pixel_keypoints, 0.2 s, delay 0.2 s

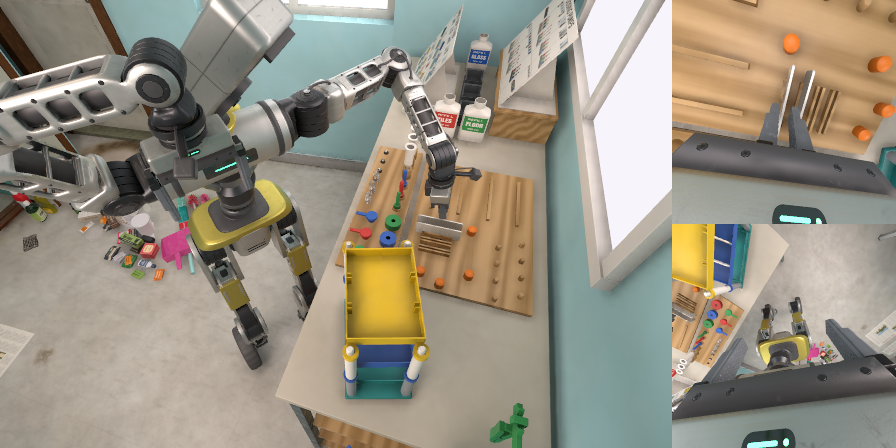R -198 -44 593, 4 62 78, -85 43 -30, 110. L 311 -35 1082, 24 65 73, -31 76 -58, 14. Base. Camera 929, -4 -62 -78

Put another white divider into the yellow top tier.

L602452531602501528603488528 B500500500
